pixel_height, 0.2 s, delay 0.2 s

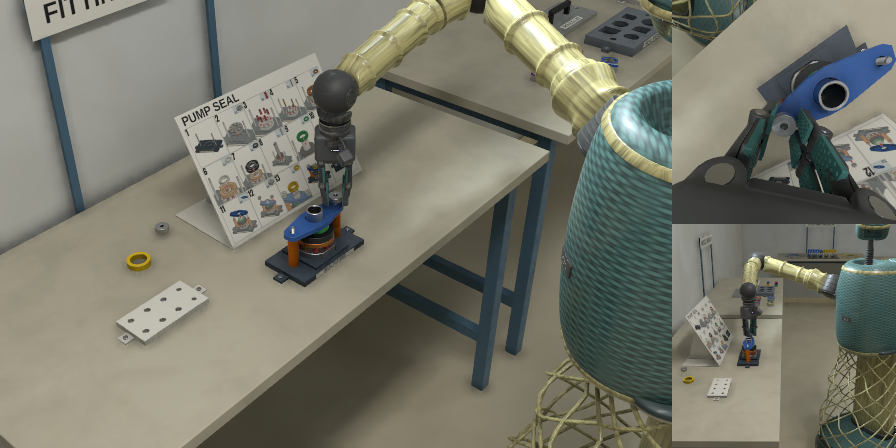R -2 988 1487, 1 100 0, -100 1 1, 27. Base. Camera 1112, 0 58 81, 100 0 0

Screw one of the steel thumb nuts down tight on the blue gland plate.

R334192123500489500510 B500500500
